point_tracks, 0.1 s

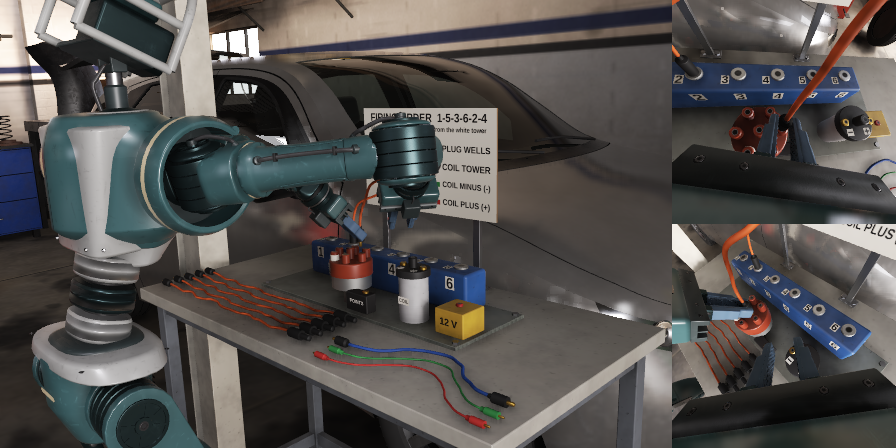R 133 -5 1340, -5 55 83, 99 -7 11, 27. L 48 21 1456, 65 61 46, 45 18 -87, 16. Base. Camera 1330, -5 -98 -22
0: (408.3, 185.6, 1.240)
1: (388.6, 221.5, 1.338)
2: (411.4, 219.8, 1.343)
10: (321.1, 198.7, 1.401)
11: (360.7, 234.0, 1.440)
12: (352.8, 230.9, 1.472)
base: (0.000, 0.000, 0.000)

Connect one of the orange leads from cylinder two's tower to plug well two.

0: (408.4, 185.6, 1.240)
1: (388.7, 221.5, 1.338)
2: (411.5, 219.8, 1.343)
10: (321.5, 200.1, 1.401)
11: (359.2, 234.7, 1.447)
12: (354.9, 232.9, 1.464)
